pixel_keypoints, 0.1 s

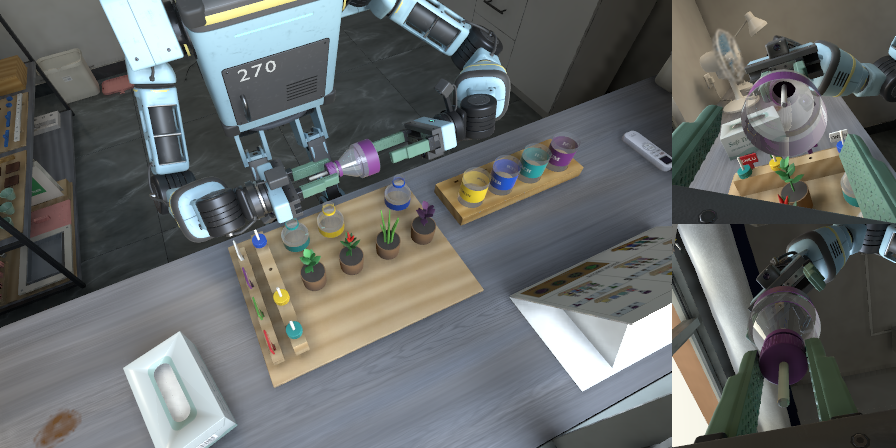R -15 -97 750, 91 -37 17, -40 -73 55, 32. L 96 -141 772, -91 37 -18, -31 -34 89, 87. Base. Camera 841, -7 -58 -81

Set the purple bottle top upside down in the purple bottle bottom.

R431455500495434502486409498 L593363495530387494550403500 B500500500
